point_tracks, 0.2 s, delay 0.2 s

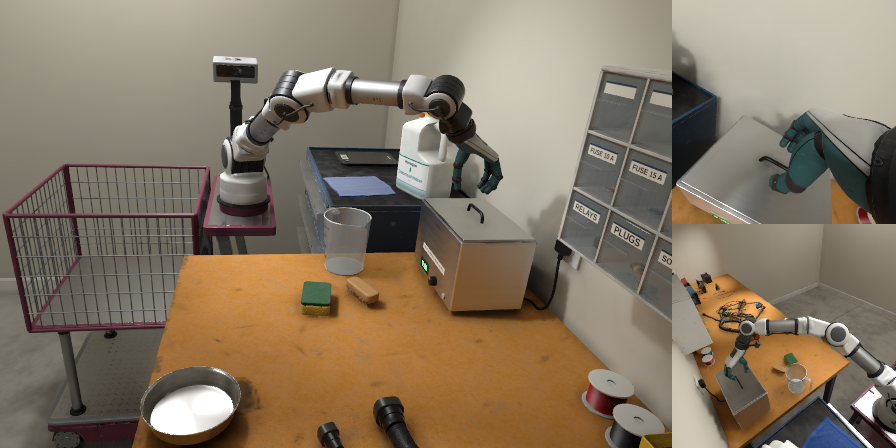R 316 -92 1161, -9 86 49, 98 -1 19, 45, tips 14 17 124, 21 77 125, 4 77 126, -12 78 122. Camera 1463, 6 -92 -38
0: (481.4, 135.2, 1.102)
1: (456.6, 183.7, 1.155)
2: (482.2, 183.9, 1.167)
3: (0.014, 0.017, 0.124)
4: (0.021, 0.077, 0.125)
5: (0.004, 0.077, 0.126)
6: (-0.012, 0.078, 0.122)

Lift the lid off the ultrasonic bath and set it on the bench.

0: (485.5, 145.2, 1.106)
1: (462.8, 193.0, 1.161)
2: (483.8, 193.2, 1.170)
3: (0.015, 0.023, 0.124)
4: (0.021, 0.072, 0.125)
5: (0.004, 0.071, 0.126)
6: (-0.012, 0.073, 0.122)
